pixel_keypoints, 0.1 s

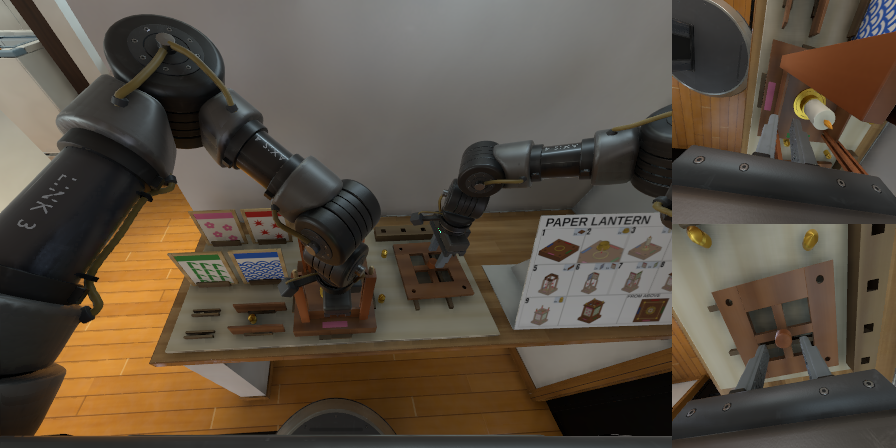R 274 86 680, 0 67 74, -7 -74 67, 44. L 0 161 537, 0 56 83, -5 -83 56, 18. Base. Head 0 48. Camera 657, -1 -67 -74

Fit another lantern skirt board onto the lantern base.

R614502500 L495551440496577452497603450 B500500500
